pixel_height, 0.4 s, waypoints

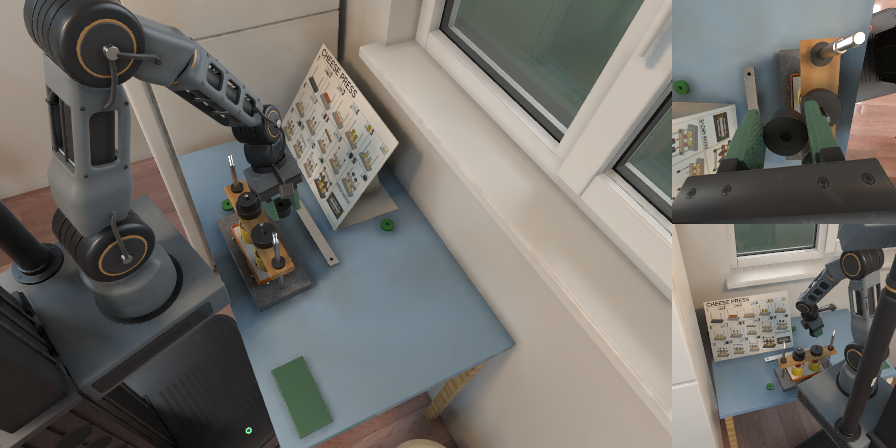R -88 732 571, 21 94 -28, -81 1 -58, 41. Base. Camera 965, 2 81 59, 100 -3 0

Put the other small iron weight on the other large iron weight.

R261214232500514500490 B500500500
